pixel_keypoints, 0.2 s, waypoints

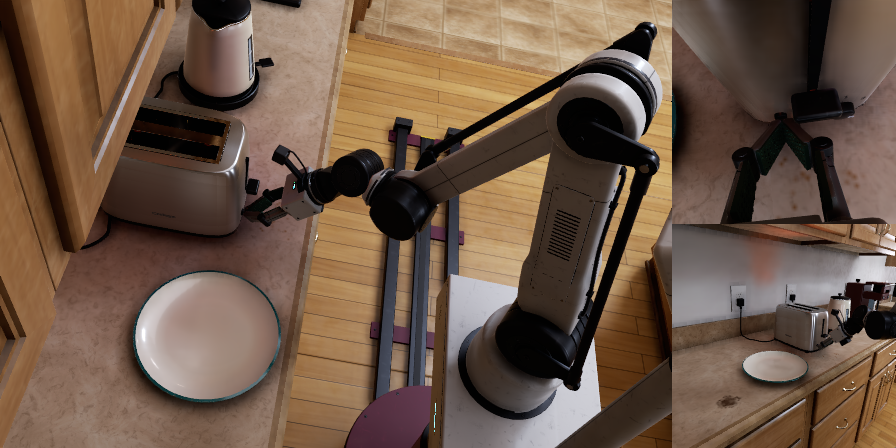R -163 -20 1350, -81 28 52, 11 -80 60, 0. Camera 1130, 16 -58 -80

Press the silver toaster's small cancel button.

R461454500
